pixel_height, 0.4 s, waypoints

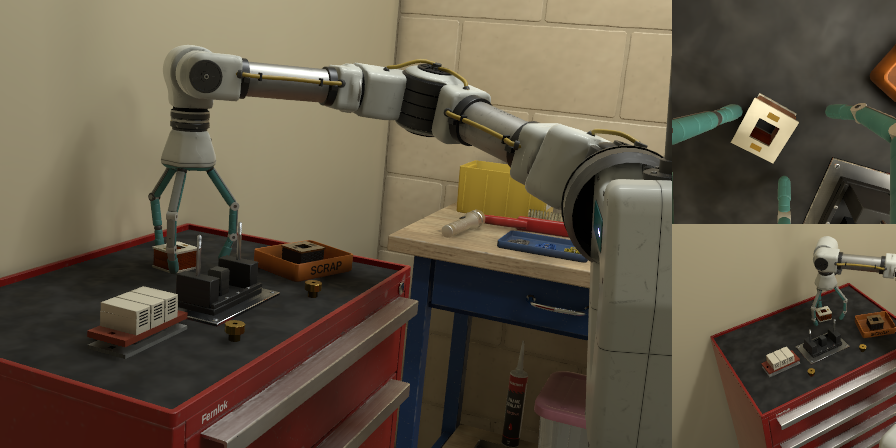R -212 368 1300, 0 100 0, 79 0 -61, 105, tips 0 -59 199, 51 29 199, -51 30 199. Base. Camera 392, 2 22 97, 100 -7 0

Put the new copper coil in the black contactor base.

R184255024500501500475t500514500i488494500m512494500 B501500500
